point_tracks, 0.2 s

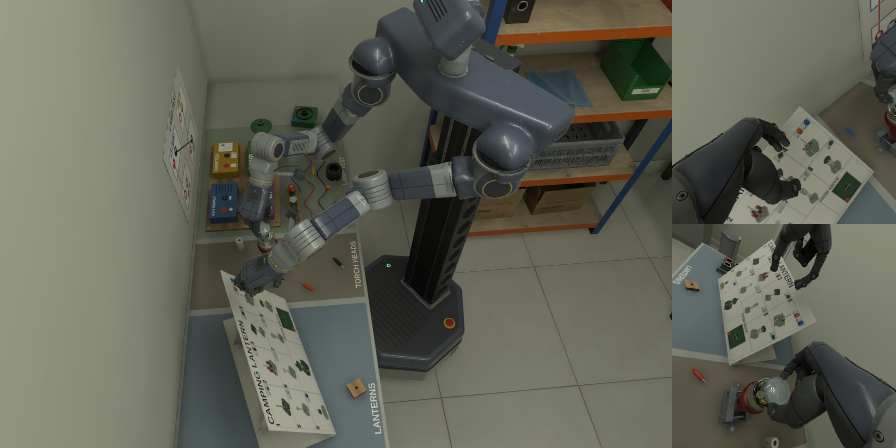R -208 13 1418, -1 61 79, -36 73 -58, 26, tips 15 14 124, 15 65 125, 7 45 62, -10 42 56, -22 42 51. L -180 147 1234, 0 59 81, 100 -3 2, 50, tips 15 -14 124, 24 -79 125, 6 -80 126, -10 -40 66, -21 -39 59. Base. Camera 1379, 0 -59 -81
0: (255.9, 199.9, 1.324)
1: (264.2, 221.7, 1.432)
2: (256.8, 233.9, 1.405)
3: (0.015, 0.014, 0.124)
4: (0.015, 0.065, 0.125)
5: (0.007, 0.045, 0.062)
6: (-0.010, 0.042, 0.056)
7: (-0.022, 0.042, 0.051)
10: (254.7, 256.9, 1.137)
11: (275.5, 283.1, 1.234)
12: (246.5, 284.0, 1.233)
13: (0.015, -0.014, 0.124)
14: (0.024, -0.079, 0.125)
15: (0.006, -0.080, 0.126)
16: (-0.010, -0.040, 0.066)
17: (-0.021, -0.039, 0.059)
base: (0.000, 0.000, 0.000)

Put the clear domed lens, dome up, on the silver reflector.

0: (256.0, 200.5, 1.324)
1: (263.4, 224.1, 1.428)
2: (258.4, 232.4, 1.410)
3: (0.015, 0.027, 0.123)
4: (0.017, 0.053, 0.122)
5: (0.007, 0.044, 0.063)
6: (-0.011, 0.042, 0.056)
7: (-0.021, 0.042, 0.050)
10: (254.5, 257.0, 1.137)
11: (275.3, 283.2, 1.234)
12: (246.3, 284.0, 1.233)
15: (0.006, -0.080, 0.125)
17: (-0.021, -0.040, 0.059)
